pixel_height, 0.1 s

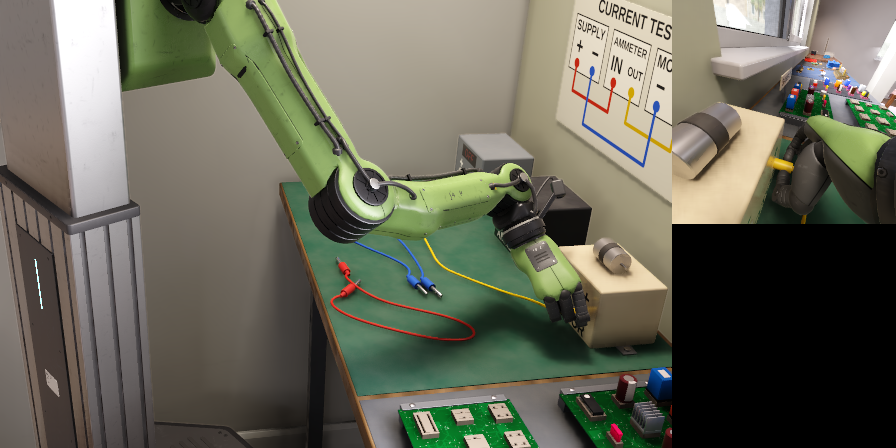R 385 637 1030, 42 90 6, 17 -1 -98, 6, tips 17 31 106, 18 60 107, 6 45 62, -10 44 55. Base. Camera 670, 2 43 90, 100 -4 0

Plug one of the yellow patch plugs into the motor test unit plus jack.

R574318033500500500508t500494501i499507500m500498507r500499505
